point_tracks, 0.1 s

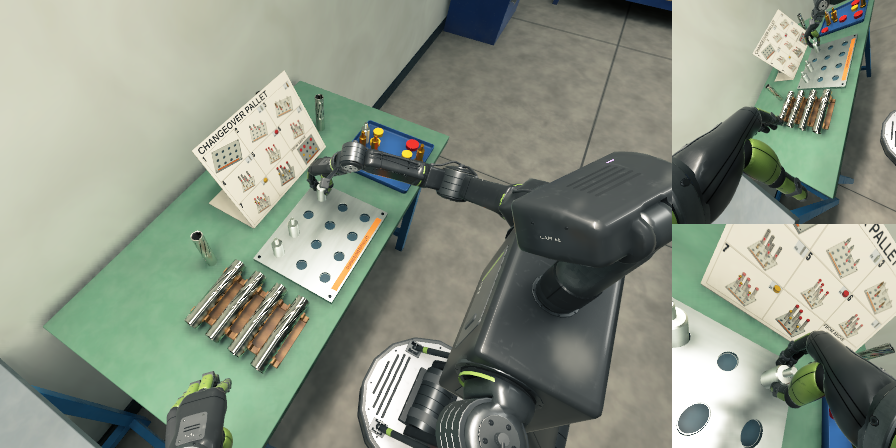R -47 -113 1173, 1 55 83, -81 -49 33, 24, tips 16 27 124, 23 65 125, 7 66 125, -10 43 56, -22 42 51. L -168 306 566, 0 55 84, 25 81 -53, 96, tips 15 12 123, 21 -106 124, 4 -106 125, -13 -107 122, -28 -104 102. Base. Camera 977, 0 -56 -83
0: (318.5, 161.4, 1.073)
1: (325.6, 190.7, 1.166)
2: (314.7, 184.3, 1.180)
3: (0.016, 0.027, 0.124)
4: (0.023, 0.065, 0.125)
5: (0.007, 0.066, 0.125)
6: (-0.010, 0.043, 0.056)
7: (-0.022, 0.042, 0.051)
10: (201.5, 413.2, 0.466)
11: (229.3, 466.1, 0.535)
12: (222.0, 383.1, 0.597)
13: (0.015, 0.012, 0.123)
14: (0.021, -0.106, 0.124)
15: (0.004, -0.106, 0.125)
16: (-0.013, -0.107, 0.122)
17: (-0.028, -0.104, 0.102)
base: (0.000, 0.000, 0.000)

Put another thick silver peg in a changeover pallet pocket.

0: (318.5, 161.2, 1.072)
1: (323.8, 189.5, 1.168)
2: (316.5, 185.2, 1.177)
3: (0.017, 0.034, 0.123)
4: (0.023, 0.061, 0.124)
5: (0.007, 0.064, 0.124)
7: (-0.021, 0.042, 0.051)
10: (201.6, 413.0, 0.466)
11: (229.3, 466.1, 0.535)
12: (222.0, 383.0, 0.597)
